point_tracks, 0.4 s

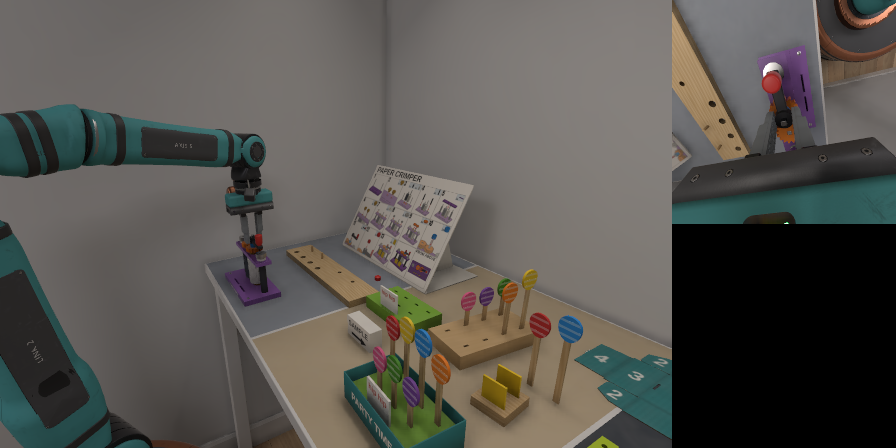R -217 35 999, 3 95 30, -88 17 -45, 22. Base. Camera 1281, -4 -95 -31
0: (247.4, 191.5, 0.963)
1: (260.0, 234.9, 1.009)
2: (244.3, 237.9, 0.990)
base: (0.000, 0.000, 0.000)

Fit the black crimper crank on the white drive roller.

0: (247.2, 190.2, 0.962)
1: (262.5, 233.1, 1.011)
2: (241.1, 237.2, 0.985)
